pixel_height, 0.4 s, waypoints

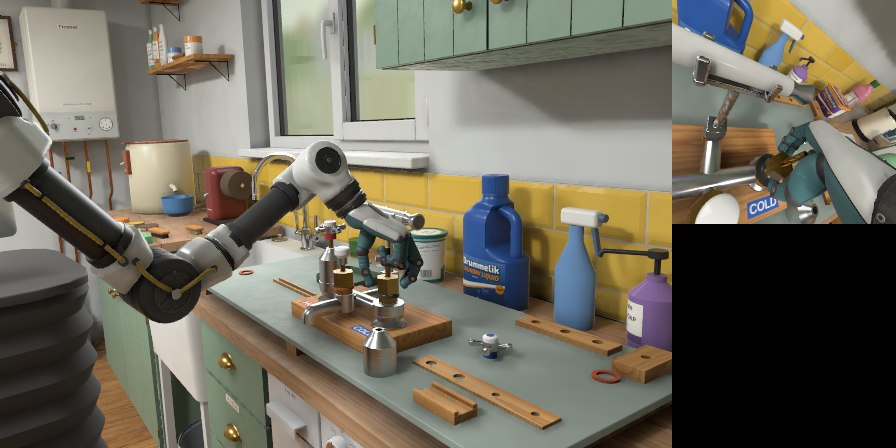R 75 267 939, -1 100 1, 100 1 -6, 42, tips 15 18 124, 23 76 125, 6 75 125, -10 40 65, -22 39 58. Base. Camera 416, -1 18 98, 100 4 0

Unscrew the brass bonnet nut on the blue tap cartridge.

R387278149498607499501t500499500i500500500m500500500r500500500l500500501 B500500500
